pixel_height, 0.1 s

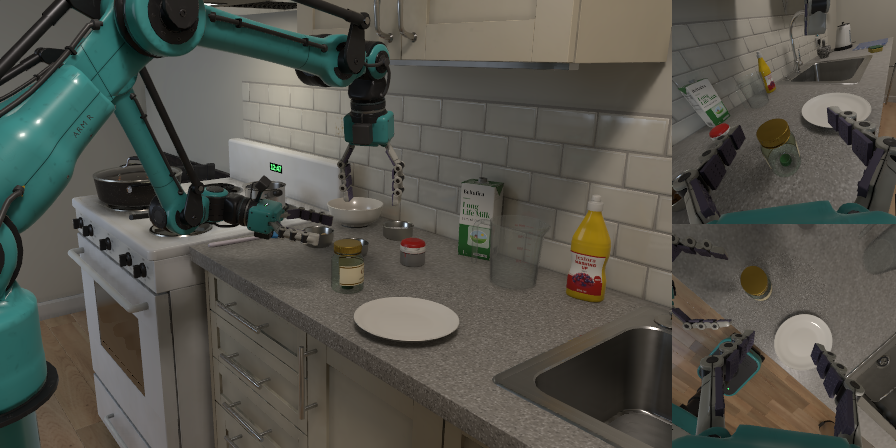R 70 266 1152, 7 99 16, 93 -1 -36, 85. L -21 366 1255, 96 17 -21, -22 5 -97, 114. Camera 507, 0 27 96, 100 0 0

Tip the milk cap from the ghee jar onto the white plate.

R371195241 L307234123495491502499
